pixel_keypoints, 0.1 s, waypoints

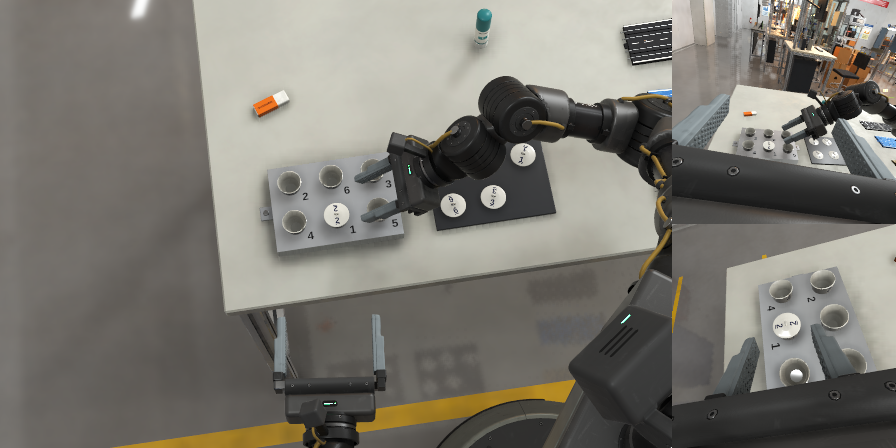R 49 -43 1648, -73 33 60, -15 -93 34, 56. L -9 132 1342, -2 -92 40, 100 -3 -1, 110. Camera 1642, -6 -33 -94

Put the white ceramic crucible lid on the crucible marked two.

R581424506524482510520447502 L494789500
